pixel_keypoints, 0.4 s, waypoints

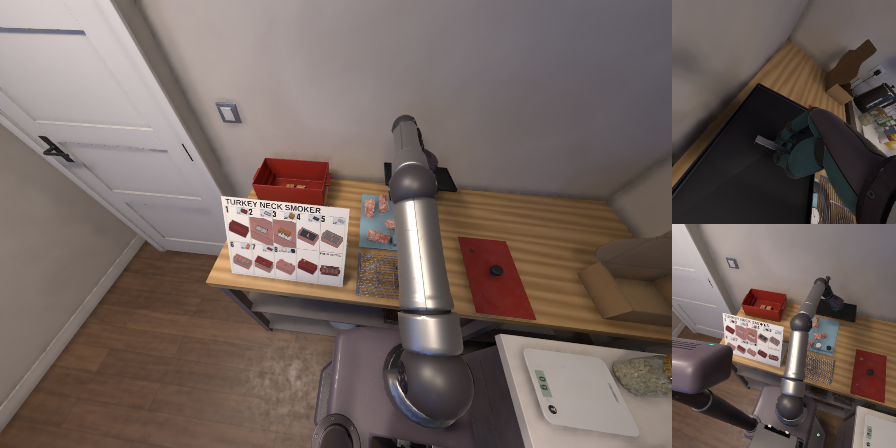R 338 -197 900, 1 56 83, 99 11 -8, 5, tips 15 34 124, 24 54 126, 7 54 125, -10 43 56, -22 42 50. Base. Camera 792, 0 -60 -80

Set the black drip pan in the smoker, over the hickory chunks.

R593387499581425499584425500t508547469i493474486m497476483r500500500l500500500 B500572499
